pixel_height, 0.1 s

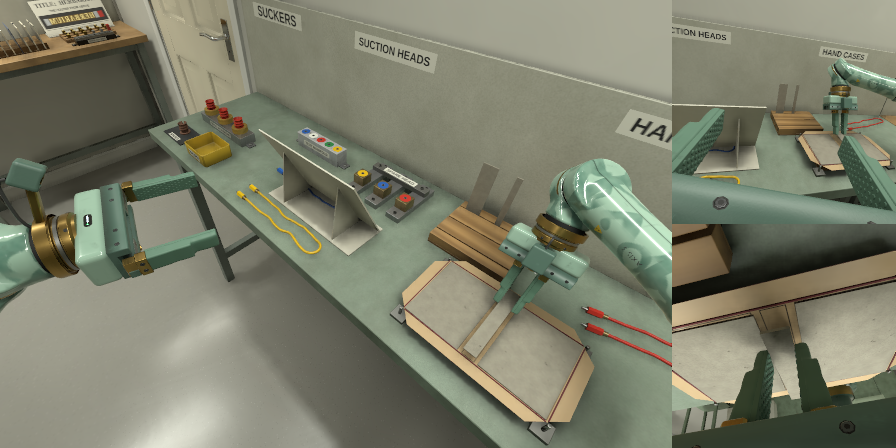R 295 481 296, -32 89 -32, 70 0 -72, 21. L -175 273 300, 88 5 47, 47 7 -88, 102. Base. Camera 541, 0 71 71, 100 0 0

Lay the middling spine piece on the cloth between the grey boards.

R508301055500500500479 B500500500
